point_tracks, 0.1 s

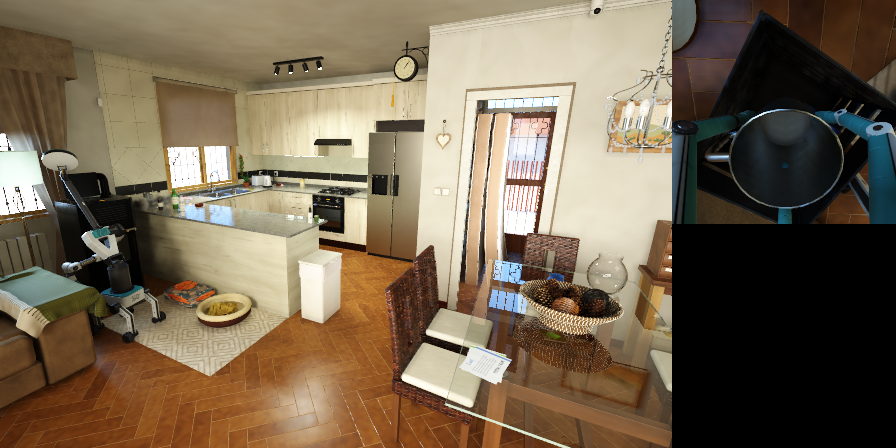R -2531 687 3226, 0 97 25, 98 5 -20, 87, tips 0 -48 199, 42 27 199, -44 27 199. Base. Camera 1762, 0 -97 -25
0: (70.9, 282.5, 3.196)
1: (68.9, 293.5, 3.236)
2: (78.0, 294.5, 3.215)
3: (0.000, -0.048, 0.199)
4: (0.042, 0.027, 0.199)
5: (-0.044, 0.027, 0.199)
base: (0.000, 0.000, 0.000)

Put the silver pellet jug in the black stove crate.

0: (72.4, 288.9, 3.212)
1: (70.8, 299.8, 3.251)
2: (78.6, 300.7, 3.233)
3: (-0.002, -0.018, 0.194)
4: (0.003, 0.008, 0.189)
5: (0.000, 0.001, 0.187)
